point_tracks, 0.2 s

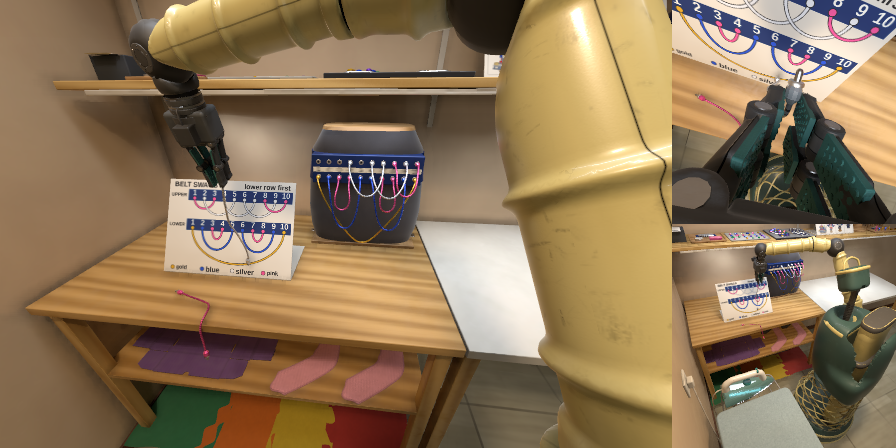R -273 -113 538, 4 72 69, 100 1 -7, 11. Head -9 28. Camera 1290, 0 -88 -47
0: (194.3, 121.9, 0.455)
1: (211.5, 174.5, 0.540)
2: (224.5, 174.5, 0.537)
head: (-0.157, 0.489)

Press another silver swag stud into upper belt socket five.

0: (194.3, 119.9, 0.455)
1: (213.9, 172.8, 0.539)
2: (222.0, 173.0, 0.537)
